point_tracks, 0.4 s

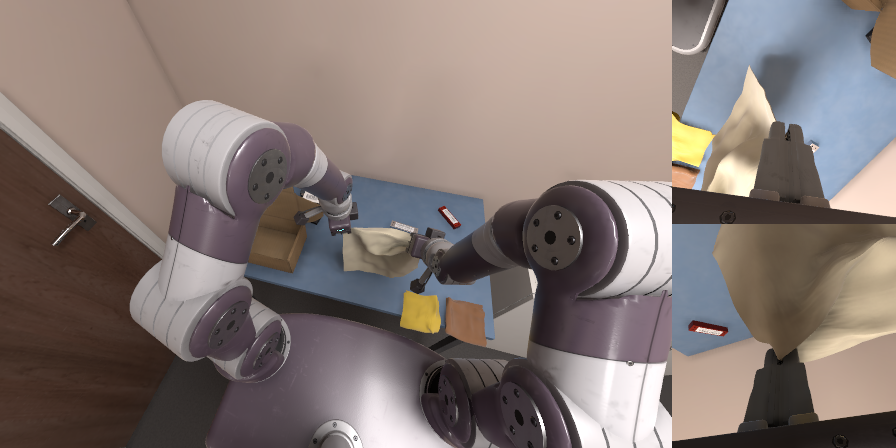R 220 42 687, 1 -16 99, -97 -25 -3, 2. L 16 12 703, 10 39 91, -11 -91 40, 2. Base. Camera 1678, 0 -57 -82
0: (433.2, 250.4, 0.569)
1: (420.7, 239.5, 0.688)
2: (412.8, 237.5, 0.687)
10: (336.7, 207.9, 0.593)
11: (340.5, 223.7, 0.707)
12: (341.4, 231.1, 0.698)
base: (0.000, 0.000, 0.000)

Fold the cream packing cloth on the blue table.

0: (431.5, 244.2, 0.552)
1: (418.0, 248.2, 0.671)
2: (409.6, 246.0, 0.671)
10: (332.4, 220.2, 0.578)
11: (332.9, 241.8, 0.684)
12: (333.7, 249.2, 0.672)
